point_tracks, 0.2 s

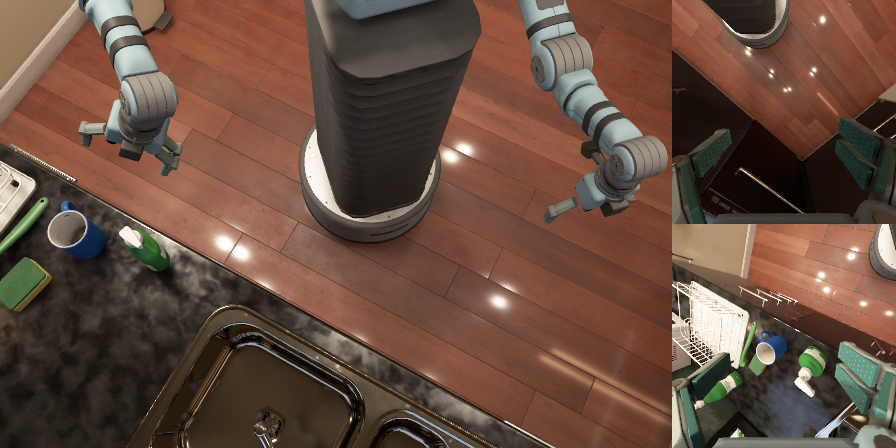R -360 -122 967, -45 22 87, 88 25 40, 120. L 465 -26 1074, 1 32 95, 96 -27 8, 120. Camera 1141, -1 -32 -95
0: (136.6, 126.7, 0.863)
1: (83.6, 139.7, 0.939)
2: (167.2, 164.2, 0.995)
10: (605.3, 185.8, 0.960)
11: (611.2, 199.9, 1.079)
12: (543.5, 219.4, 1.068)

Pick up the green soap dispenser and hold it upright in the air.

0: (149.1, 151.3, 0.931)
1: (89.2, 160.5, 0.990)
2: (162.2, 197.0, 1.050)
10: (605.2, 185.8, 0.960)
11: (611.2, 199.9, 1.079)
12: (543.4, 219.4, 1.068)
